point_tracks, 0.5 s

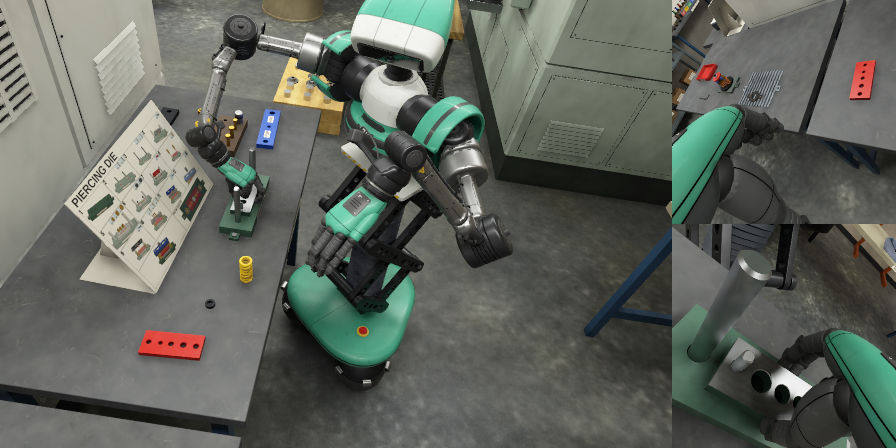R -264 -83 1384, -11 71 70, 99 16 -2, 49, tips 15 19 124, 24 83 125, 7 83 125, -10 43 56, -22 41 51. L 3 45 891, -11 70 71, 78 -38 50, 96, tips 15 12 123, 21 -106 124, 4 -106 125, -13 -107 122, -28 -104 102. Base. Camera 1849, 11 -70 -70
0: (242.1, 161.1, 1.300)
1: (231.5, 192.4, 1.384)
2: (255.2, 196.3, 1.383)
3: (0.015, 0.019, 0.124)
4: (0.024, 0.083, 0.125)
5: (0.007, 0.083, 0.125)
6: (-0.010, 0.043, 0.056)
7: (-0.022, 0.041, 0.051)
10: (344.6, 200.1, 0.806)
11: (359.9, 235.1, 0.920)
12: (311.5, 260.7, 0.862)
13: (0.015, 0.012, 0.123)
14: (0.021, -0.106, 0.124)
15: (0.004, -0.106, 0.125)
16: (-0.013, -0.107, 0.122)
17: (-0.028, -0.104, 0.102)
base: (0.000, 0.000, 0.000)

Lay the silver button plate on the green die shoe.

0: (242.2, 161.6, 1.301)
1: (230.9, 192.7, 1.386)
2: (255.7, 196.9, 1.384)
3: (0.015, 0.016, 0.125)
4: (0.024, 0.085, 0.126)
5: (0.006, 0.086, 0.125)
6: (-0.010, 0.043, 0.055)
7: (-0.021, 0.041, 0.051)
10: (344.5, 200.2, 0.807)
11: (359.9, 235.1, 0.920)
12: (311.5, 260.7, 0.862)
